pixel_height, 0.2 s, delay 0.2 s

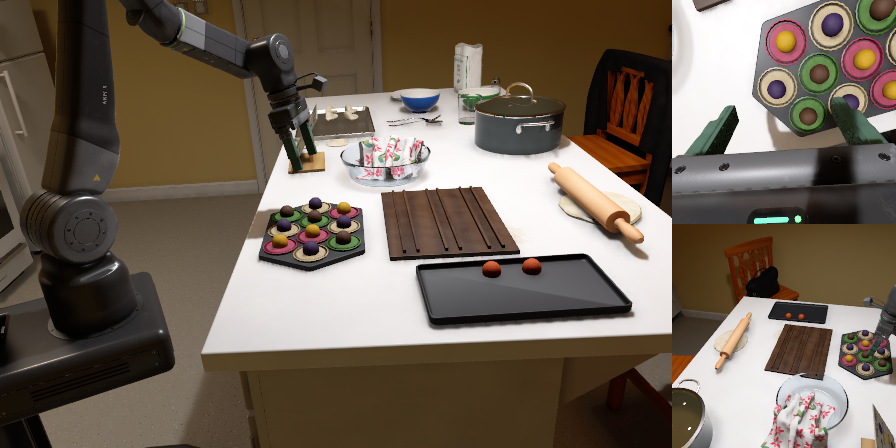R -96 360 1135, 22 97 -6, -25 0 -97, 98. Base. Camera 503, -3 42 91, 100 7 0

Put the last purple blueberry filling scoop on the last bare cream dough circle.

R283143186505501520512
